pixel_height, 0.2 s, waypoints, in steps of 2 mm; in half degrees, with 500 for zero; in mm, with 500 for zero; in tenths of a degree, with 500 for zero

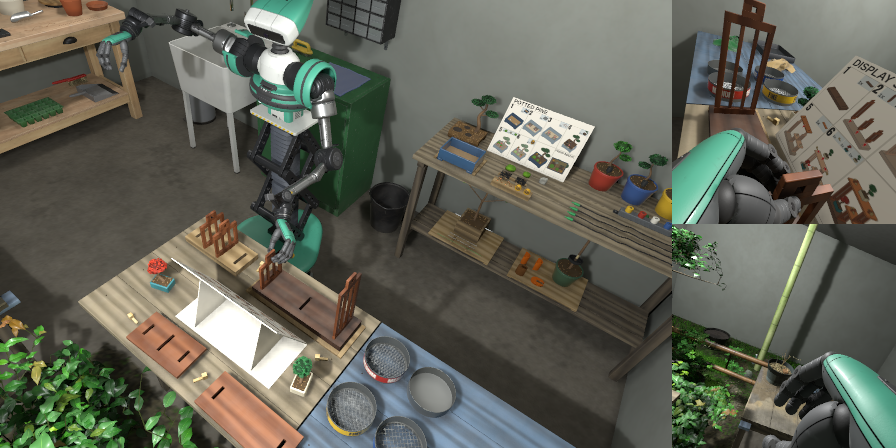R -743 753 1531, -2 85 -52, -60 -43 -67, 29, tips 15 25 124, 21 69 125, 4 69 126, -12 70 122, -28 71 110. L -126 1143 1001, -48 58 -65, -78 5 62, 4, tips 16 -40 125, 21 -59 123, 4 -59 126, -12 -69 122, -28 -72 109. Base. Camera 2112, 6 69 72, 100 -9 0

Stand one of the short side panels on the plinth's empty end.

R115066680500500500501t500500500i500501500m500500500r500501500l500500500 L271255485500500500496t500498499i500504499m500503499l500500500 B500500500
